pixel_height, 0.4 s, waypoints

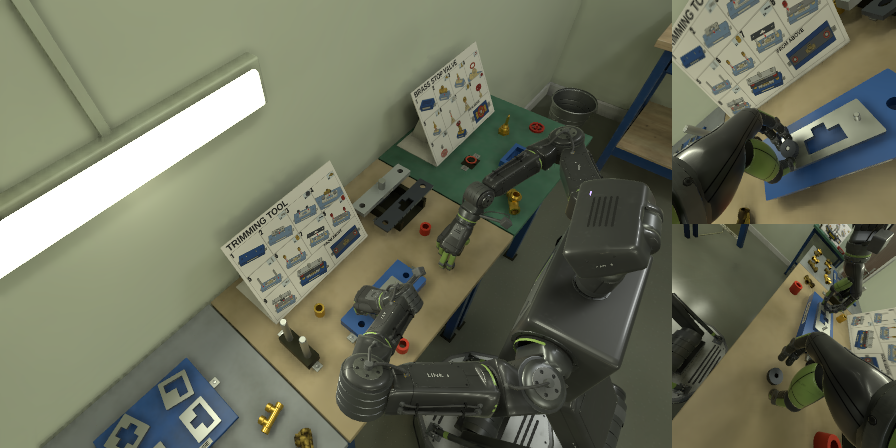R 294 1101 685, 1 100 0, -68 1 -74, 46, tips 15 16 124, 24 77 126, 6 78 125, -10 40 66, -21 39 60. L 36 1087 517, 0 100 -1, 80 -1 -60, 18, tips 15 -29 123, 24 -66 125, 5 -59 124, -10 -40 63, -21 -39 57. Base. Camera 1143, -5 79 60, 100 6 0

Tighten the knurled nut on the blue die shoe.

R452258041500500500499t500500500i500500500m500500500r500500500l500500501 L371308056501573499484t504466485i496522492m500516492r500500496l500499497 B500500500
